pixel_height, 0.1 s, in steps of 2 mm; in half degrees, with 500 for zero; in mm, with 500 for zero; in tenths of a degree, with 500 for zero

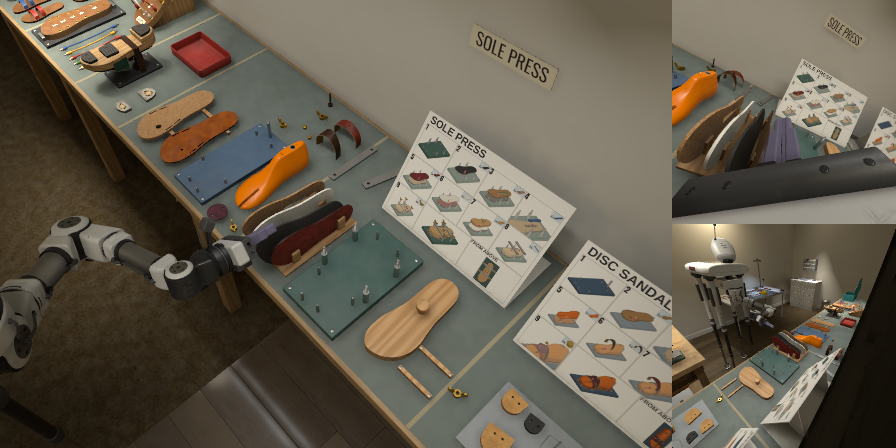R -161 1005 729, 73 13 67, 58 -64 -50, 0. Base. Camera 2043, -1 80 59, 100 1 0

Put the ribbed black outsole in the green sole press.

R254238504508502507516 B500500500
